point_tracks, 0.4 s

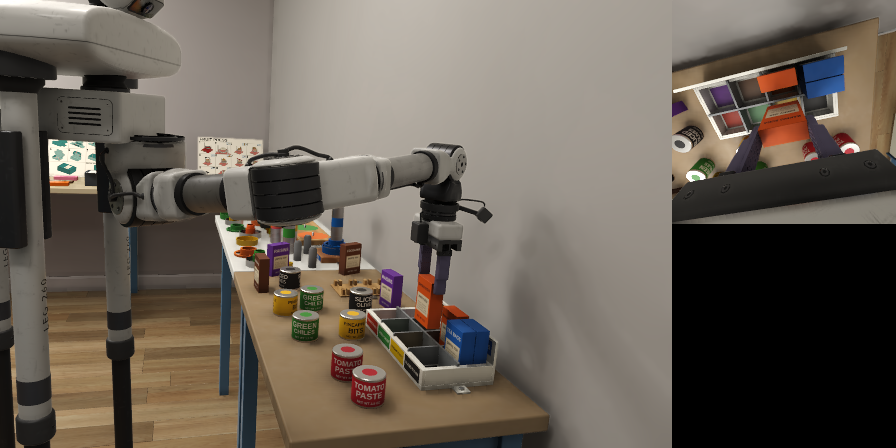R 178 108 1037, -7 98 19, 27 21 -94, 59. Base. Camera 452, 6 -98 -20
0: (437.1, 217.9, 1.014)
1: (421.7, 274.7, 1.074)
2: (439.9, 287.6, 1.000)
base: (0.000, 0.000, 0.000)

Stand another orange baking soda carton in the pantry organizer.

0: (448.2, 221.9, 1.030)
1: (434.2, 279.7, 1.085)
2: (453.2, 290.4, 1.010)
